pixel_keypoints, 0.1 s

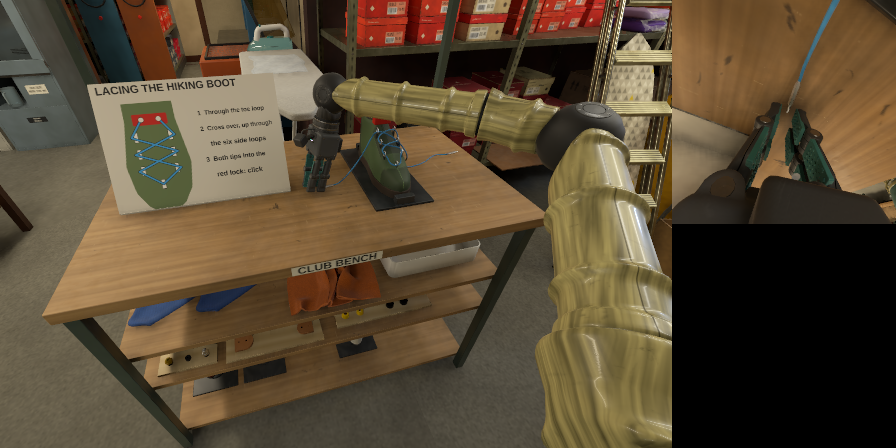R -58 -110 839, -21 82 54, 43 57 -70, 18. Camera 471, 0 -77 -63

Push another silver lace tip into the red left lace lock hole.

R486371496477431500482441500
